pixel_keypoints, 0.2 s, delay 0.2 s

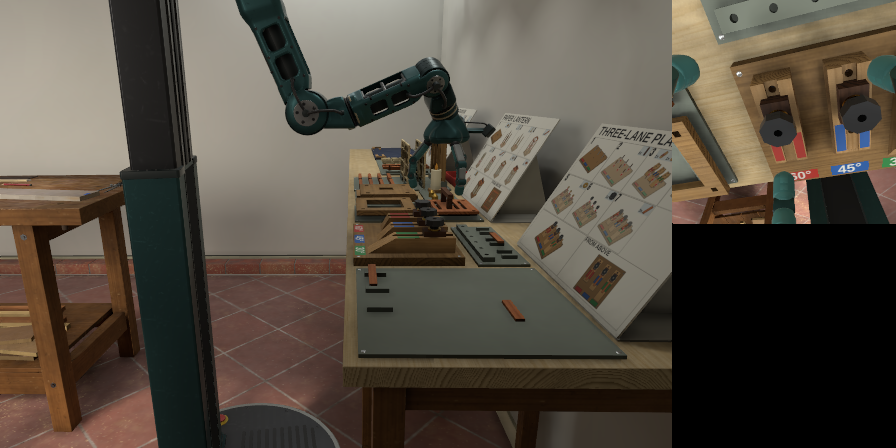R 248 -94 1072, 1 96 27, -70 20 -68, 120, tips 0 -69 153, 59 34 153, -59 34 152. Base. Camera 321, -1 -96 -26

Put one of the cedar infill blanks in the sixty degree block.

R623347484635424472605432498t500510500i484490500m516490500 B500500500
